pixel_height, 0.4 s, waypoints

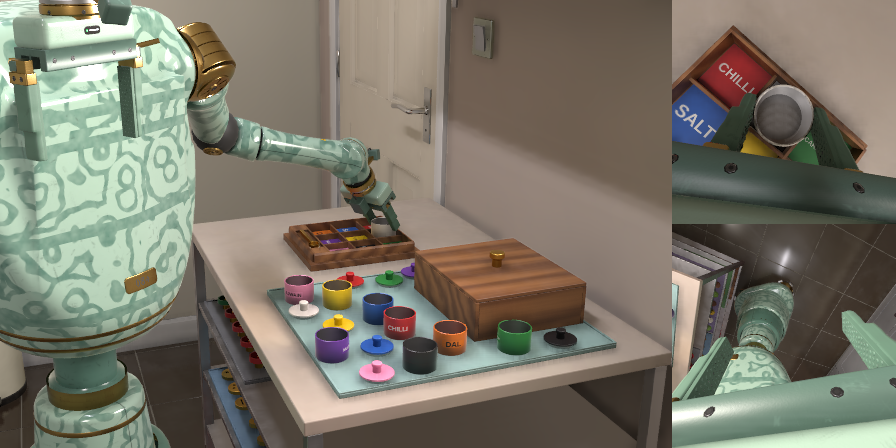R -254 191 854, 0 100 0, -57 0 -82, 110. L 102 616 1849, 39 82 42, 75 -2 -67, 55. Base. Camera 670, 0 32 95, 100 1 0

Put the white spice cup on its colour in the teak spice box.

R086135480 L382221054500500500511
